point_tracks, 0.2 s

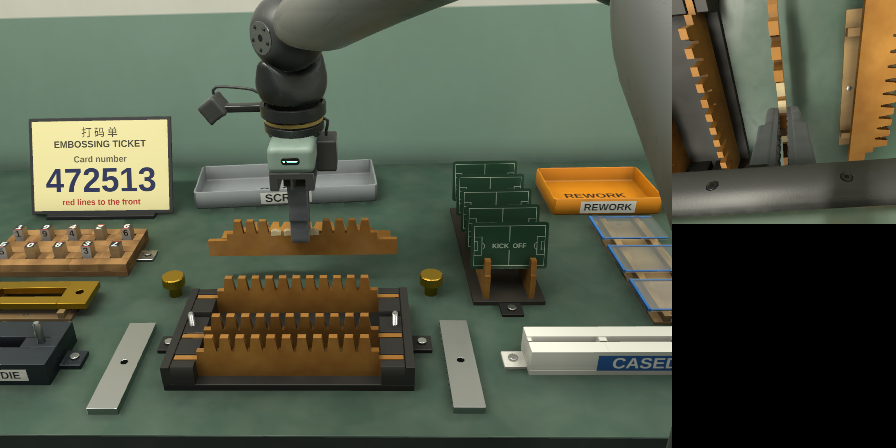R -41 5 777, 3 89 46, 4 -46 88, 5. Camera 1239, -3 -88 -47
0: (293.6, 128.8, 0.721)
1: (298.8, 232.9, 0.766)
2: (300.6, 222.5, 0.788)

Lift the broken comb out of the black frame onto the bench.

0: (295.0, 155.6, 0.737)
1: (300.1, 254.7, 0.784)
2: (301.5, 246.1, 0.802)
